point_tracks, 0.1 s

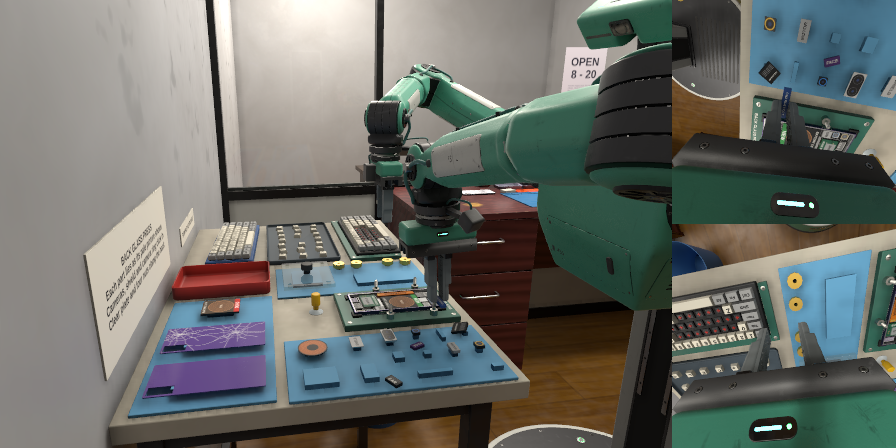R 107 -22 1026, 1 96 27, 15 27 -95, 36. L 165 111 748, 7 96 27, -99 11 -12, 8. Base. Camera 377, -1 -96 -27
0: (384.2, 159.1, 0.993)
1: (380.3, 210.2, 1.052)
2: (386.6, 216.4, 0.999)
10: (435.9, 220.4, 0.715)
11: (428.5, 292.9, 0.746)
12: (445.0, 290.7, 0.749)
base: (0.000, 0.000, 0.000)

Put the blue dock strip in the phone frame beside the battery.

0: (384.0, 159.2, 0.993)
1: (380.1, 210.3, 1.052)
2: (386.4, 216.5, 0.999)
10: (428.0, 214.9, 0.749)
11: (425.7, 284.6, 0.779)
12: (440.3, 282.0, 0.782)
